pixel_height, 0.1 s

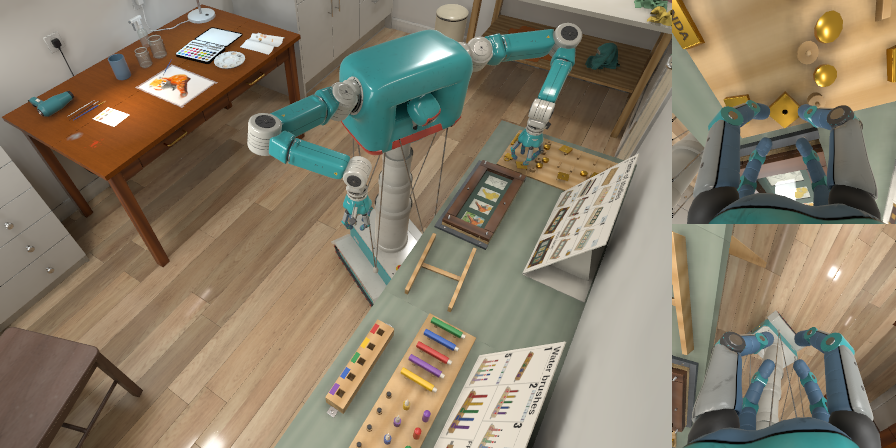R 23 1085 914, -1 100 0, -57 0 82, 36, tips 0 -24 123, 25 0 123, 0 25 123, -25 0 123. L 668 1187 1303, -1 100 0, 99 1 -12, 45, tips 0 29 123, 29 0 123, 0 -29 123, -30 0 123. Base. Camera 1246, -3 77 64, 100 4 0

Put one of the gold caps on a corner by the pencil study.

R356221161500500500501t500501499i500500501m500500500r500500500 L522160037500501500501t500500500i500500500m500499499r500500500 B500500500
